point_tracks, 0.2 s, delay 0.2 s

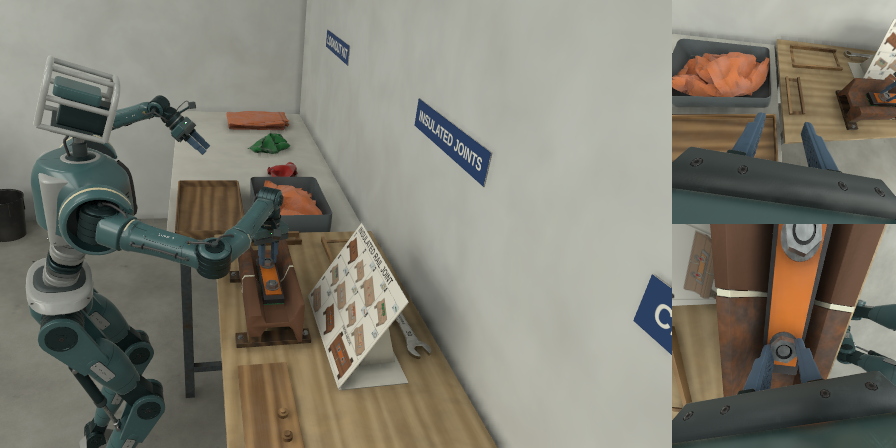R -211 111 1721, -9 89 44, -82 18 -54, 29. L -476 -274 2012, 68 66 32, -1 44 -90, 50. Base. Camera 1018, 9 -89 -45
0: (268.2, 224.2, 1.668)
1: (273.7, 257.2, 1.735)
2: (259.6, 260.6, 1.708)
10: (177.5, 123.3, 1.974)
11: (201.0, 150.3, 1.981)
12: (205.3, 144.0, 2.043)
base: (0.000, 0.000, 0.000)

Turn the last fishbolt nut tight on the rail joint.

0: (268.6, 224.3, 1.668)
1: (273.4, 258.9, 1.725)
2: (260.6, 259.0, 1.717)
10: (177.5, 123.3, 1.974)
11: (201.0, 150.2, 1.980)
12: (205.4, 144.0, 2.043)
